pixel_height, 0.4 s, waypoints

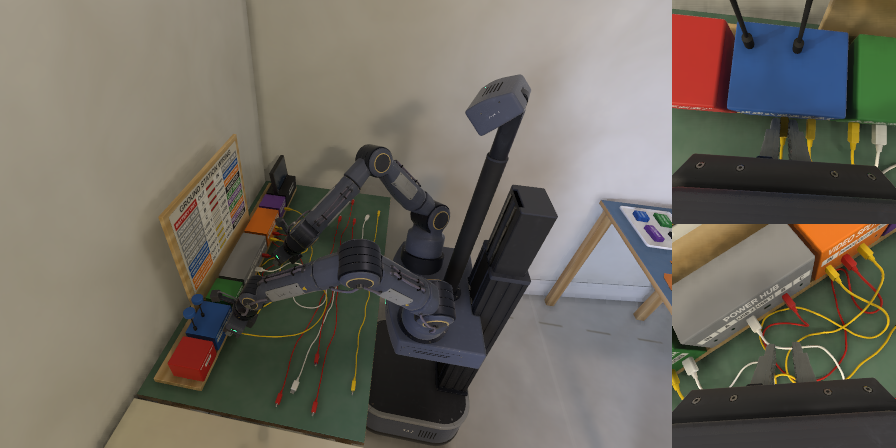R -163 901 862, -43 85 31, 63 4 77, 21. L -280 938 608, -45 89 8, 18 0 98, 10. Base. Camera 988, 2 65 76, 100 -4 0

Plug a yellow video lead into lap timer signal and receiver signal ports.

R292247087498520498500 L232324070500501499511 B500500500
